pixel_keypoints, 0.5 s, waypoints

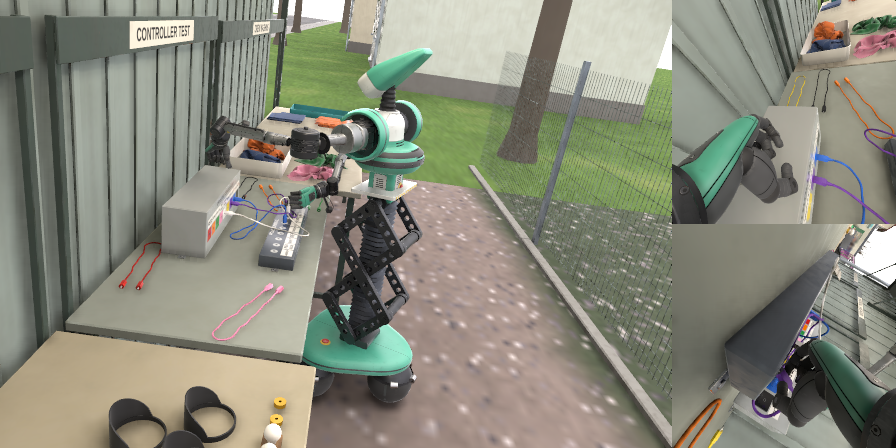R -216 -88 2236, -98 6 16, -12 45 -89, 2, tips 19 35 106, 18 58 108, 7 45 62, -10 43 56, -22 42 51. L -425 -220 2072, 13 85 51, 54 37 -75, 14, tips 17 -26 106, 17 -68 108, 6 -43 74, -10 -41 66, -21 -39 60. Base. Camera 1646, 13 -92 -36

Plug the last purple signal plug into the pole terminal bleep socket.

R478465499451468497450469501t502524483i506477482m500500500r500500500l500500500 L382371500393417498388411502t500500500i500500500m500500500r500500500l500500500 B500500500
